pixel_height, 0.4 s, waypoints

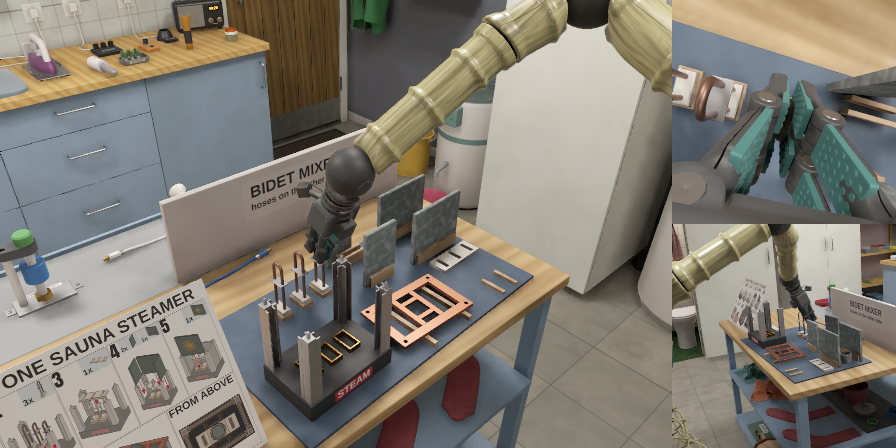R -46 668 944, -28 91 31, 74 -1 68, 5. Camera 788, -1 54 84, 100 2 0

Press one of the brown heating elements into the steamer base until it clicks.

R317237144500500500495
